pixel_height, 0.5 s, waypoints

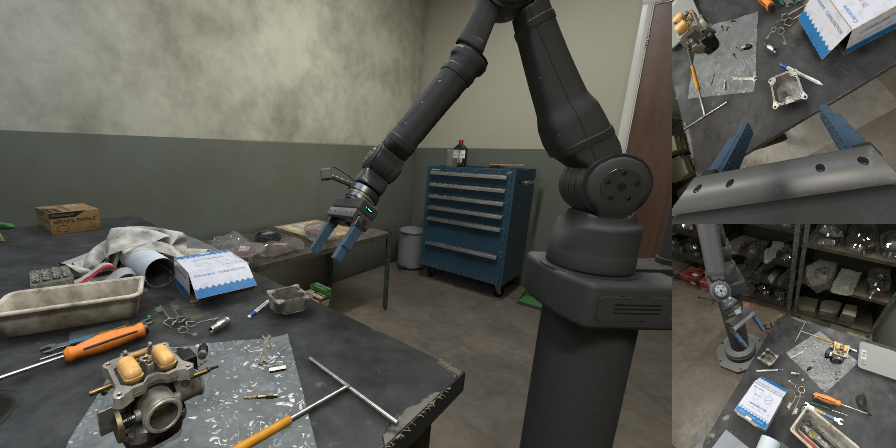R -14 200 675, -52 77 -37, -46 12 88, 96. Camera 313, 0 21 98, 100 -2 0

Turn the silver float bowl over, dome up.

R305285045519494494500
